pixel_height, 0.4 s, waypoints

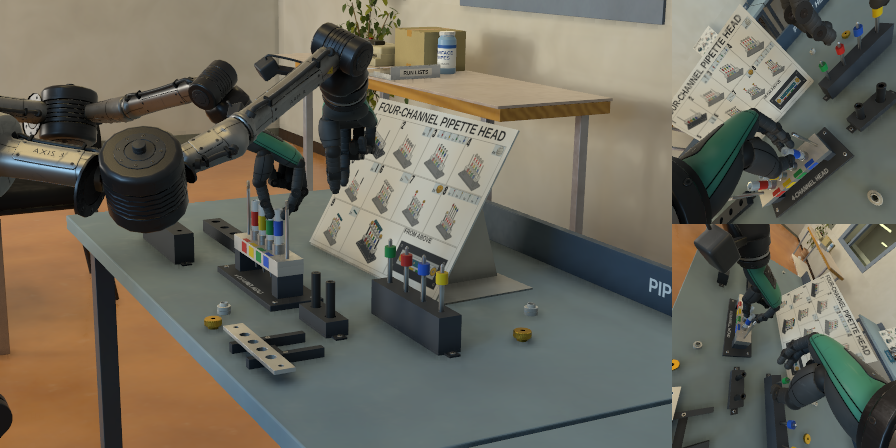R 1 328 1562, 0 100 1, 8 -1 100, 33, tips 15 23 124, 24 71 125, 6 71 125, -10 40 66, -22 39 60. L -89 407 1707, -4 100 3, -96 -3 -27, 8, tips 15 -33 125, 24 -55 126, 6 -58 125, -10 -40 63, -21 -40 56. Base. Camera 548, 0 24 97, 100 0 0

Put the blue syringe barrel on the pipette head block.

R335179220500500500501t499500500i500499500m500500500r499500500l501499499 L278213135500500500492t500497499i500501500m500501499r500500500l501500500 B500500500
